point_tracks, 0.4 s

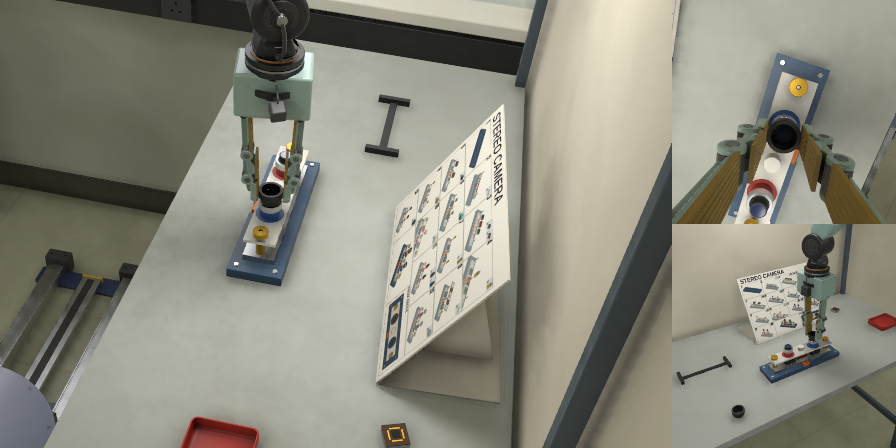R -110 -66 1436, -7 74 67, -100 -6 -4, 41. Base. Camera 1851, 8 -74 -67
0: (271.8, 126.4, 1.356)
1: (288.2, 185.2, 1.438)
2: (252.0, 182.9, 1.435)
base: (0.000, 0.000, 0.000)

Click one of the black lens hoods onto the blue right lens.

0: (271.5, 130.5, 1.361)
1: (285.1, 188.7, 1.443)
2: (254.7, 186.7, 1.441)
